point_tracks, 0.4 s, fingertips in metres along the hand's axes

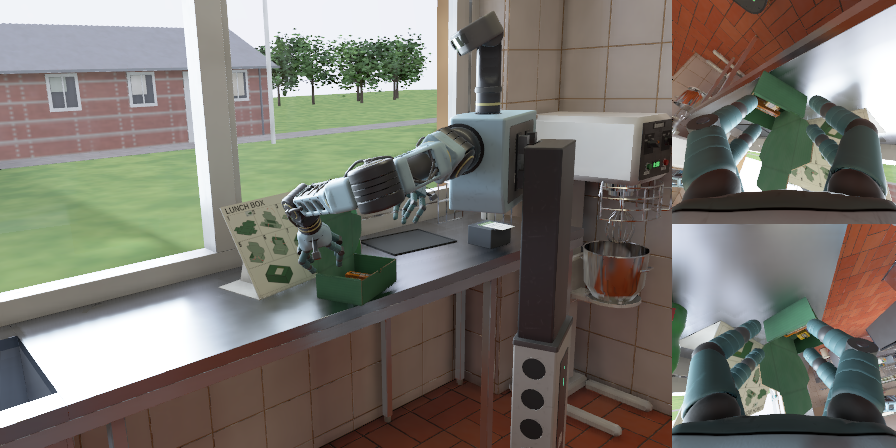R 232 -21 1977, -34 91 -23, 48 -5 -88, 47, tips 19 -31 131, 19 32 131, -19 31 131, -19 -31 131. L -30 95 1546, 24 66 71, -96 26 8, 53, tips 19 34 131, 19 -35 131, -19 -35 131, -19 35 131. Base. Camera 1553, -4 -97 -24
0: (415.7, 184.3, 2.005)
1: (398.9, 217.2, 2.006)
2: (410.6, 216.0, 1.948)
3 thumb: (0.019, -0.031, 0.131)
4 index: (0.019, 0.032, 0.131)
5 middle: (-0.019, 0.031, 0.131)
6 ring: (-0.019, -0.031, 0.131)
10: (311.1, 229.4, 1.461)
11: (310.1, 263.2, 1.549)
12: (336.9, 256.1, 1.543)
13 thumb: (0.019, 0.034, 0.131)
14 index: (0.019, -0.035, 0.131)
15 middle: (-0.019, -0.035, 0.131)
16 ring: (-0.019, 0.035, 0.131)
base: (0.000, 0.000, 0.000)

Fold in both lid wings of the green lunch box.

0: (388.6, 187.1, 2.026)
1: (369.6, 213.9, 1.982)
2: (382.3, 214.6, 1.953)
3 thumb: (0.019, -0.022, 0.130)
4 index: (0.019, 0.018, 0.129)
5 middle: (-0.019, 0.018, 0.129)
6 ring: (-0.019, -0.019, 0.129)
10: (287.0, 227.6, 1.522)
11: (297.5, 245.8, 1.632)
12: (316.2, 246.8, 1.607)
13 thumb: (0.019, 0.028, 0.131)
14 index: (0.019, -0.029, 0.131)
15 middle: (-0.019, -0.029, 0.131)
16 ring: (-0.019, 0.029, 0.131)
